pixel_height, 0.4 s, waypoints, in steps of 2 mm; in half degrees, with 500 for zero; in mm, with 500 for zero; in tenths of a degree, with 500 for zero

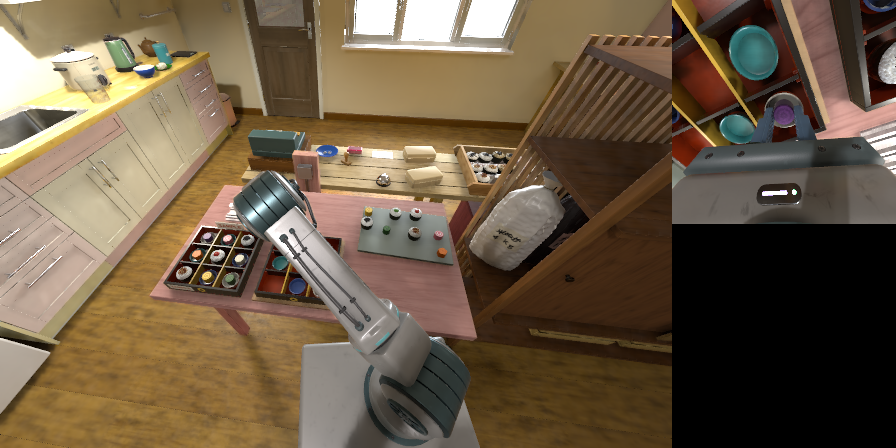R -194 727 551, 0 100 -1, -89 0 46, 28. Base. Camera 1570, 0 75 66, 100 0 0

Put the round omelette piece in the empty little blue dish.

R284241421500500500506 B500500500
